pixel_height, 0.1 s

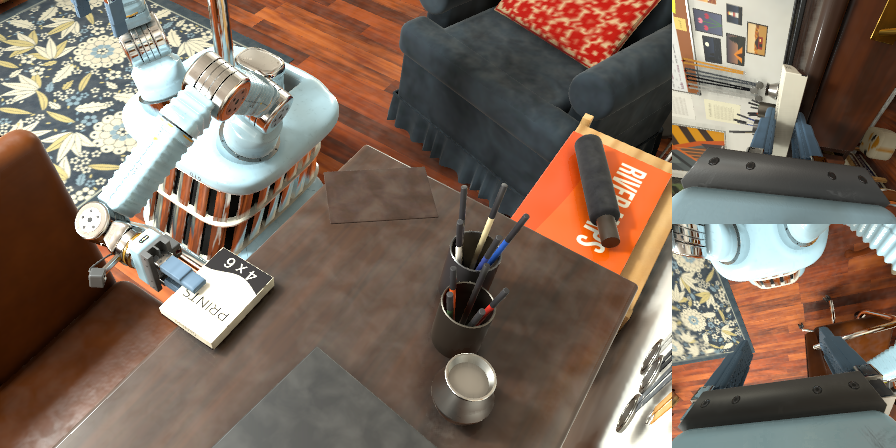R -427 668 1042, 0 100 0, 81 0 -59, 94. L -197 837 542, 81 0 -58, -1 100 -1, 26. Camera 849, 3 77 63, 100 -4 0

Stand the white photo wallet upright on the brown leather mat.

R100017182500500500500 L204271031487498504495
